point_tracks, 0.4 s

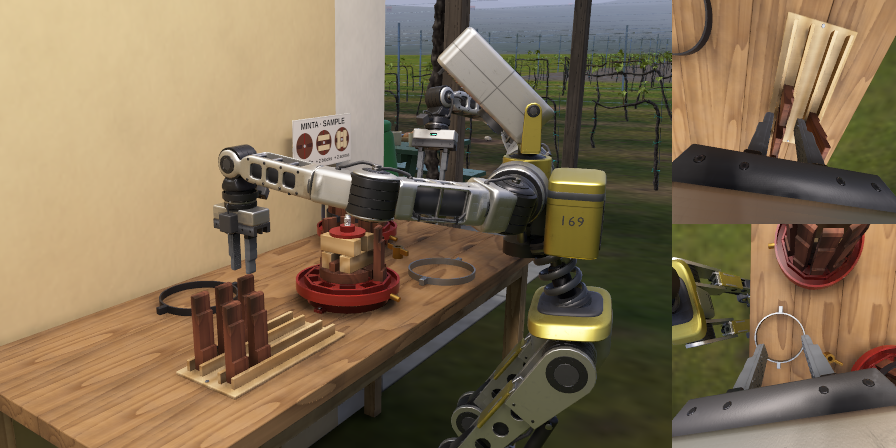R 250 -126 1726, -12 99 -4, -93 -10 36, 48. L -185 82 1307, 1 96 26, 80 15 -58, 30. Base. Camera 598, -1 -97 -26
0: (435.0, 130.1, 1.731)
1: (442.8, 176.0, 1.714)
2: (417.3, 174.2, 1.738)
10: (239.7, 205.7, 1.275)
11: (251.5, 266.6, 1.292)
12: (233.5, 261.9, 1.321)
base: (0.000, 0.000, 0.000)

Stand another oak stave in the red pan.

10: (241.2, 207.7, 1.278)
11: (252.9, 268.5, 1.295)
12: (235.0, 263.6, 1.324)
